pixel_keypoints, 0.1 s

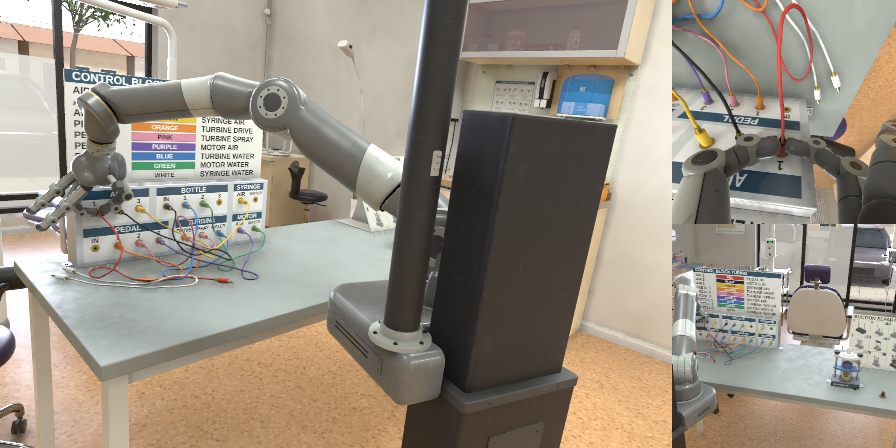R -574 -25 1148, -31 79 53, -72 17 -68, 5, tips 0 -17 158, 30 123 158, 0 11 160, -30 126 156. Base. Camera 1283, 10 -97 -24

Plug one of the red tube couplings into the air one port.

R264420500266482498258484503t500502499i500501499m500497499r500500500 B500500500
